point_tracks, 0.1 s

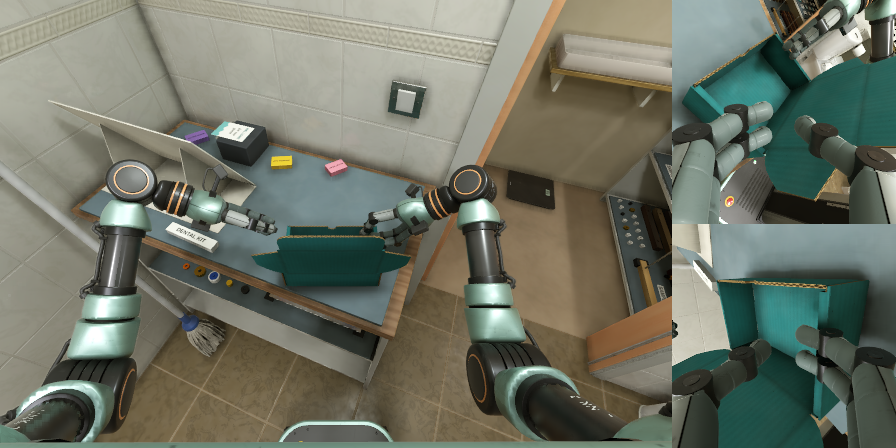R 80 26 683, -75 40 53, 66 45 60, 20, tips 0 -19 146, 12 17 147, -12 17 147. L -138 6 601, 85 30 44, 41 14 -90, 18, tips 0 17 144, 12 -17 146, -12 -17 146. Base. Head 0 52. Camera 657, 0 -62 -79
0: (417.3, 212.4, 0.619)
1: (365.0, 230.5, 0.671)
2: (375.2, 238.0, 0.695)
3: (0.000, -0.019, 0.146)
4: (0.012, 0.017, 0.147)
5: (-0.012, 0.017, 0.147)
10: (204.2, 206.2, 0.549)
11: (268.2, 227.2, 0.584)
12: (264.3, 224.5, 0.618)
13: (0.000, 0.017, 0.144)
14: (0.012, -0.017, 0.146)
15: (-0.012, -0.017, 0.146)
base: (0.000, 0.000, 0.000)
head: (-0.002, 0.908)

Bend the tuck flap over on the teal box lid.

0: (415.8, 218.4, 0.635)
1: (360.7, 233.1, 0.677)
2: (378.0, 246.0, 0.717)
3: (0.000, -0.020, 0.146)
4: (0.012, 0.043, 0.150)
5: (-0.012, 0.049, 0.150)
10: (199.6, 208.3, 0.537)
11: (265.8, 228.9, 0.566)
12: (263.5, 223.7, 0.602)
13: (0.000, 0.019, 0.145)
14: (0.012, -0.018, 0.147)
15: (-0.012, -0.019, 0.147)
